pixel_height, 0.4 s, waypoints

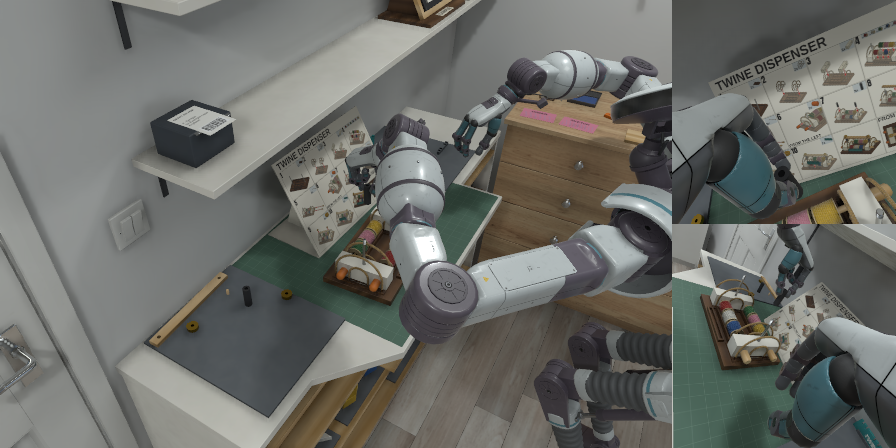R 400 821 1366, -16 98 -6, -93 -17 -32, 28, tips 21 34 153, 30 82 155, 6 82 154. L 78 821 1178, 7 99 15, 89 0 -45, 4, tips 21 -41 153, 24 -75 155, 9 -56 79. Base. Camera 1034, 0 63 78, 100 1 0

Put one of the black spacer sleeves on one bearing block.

R472149213500500500499t500500500i500501500 L399173223500502499496t502491498i501509497m500500500
